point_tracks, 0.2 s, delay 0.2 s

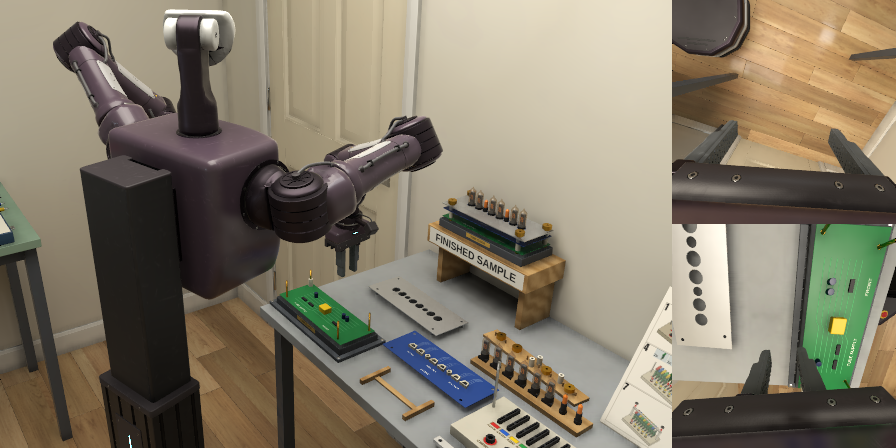R 28 111 1723, 0 90 43, -73 29 -62, 30. L -455 -35 1904, -1 91 42, -77 -27 58, 110. Base. Camera 1741, 1 -91 -42
0: (346.9, 223.9, 1.671)
1: (353.5, 264.3, 1.738)
2: (338.9, 271.0, 1.707)
10: (164.7, 169.1, 1.853)
11: (154.1, 204.3, 1.941)
12: (184.2, 216.7, 1.866)
base: (0.000, 0.000, 0.000)

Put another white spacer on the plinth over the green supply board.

0: (383.6, 233.4, 1.625)
1: (387.8, 274.2, 1.693)
2: (375.9, 282.2, 1.658)
10: (164.5, 169.3, 1.854)
11: (153.9, 204.4, 1.941)
12: (184.0, 216.8, 1.867)
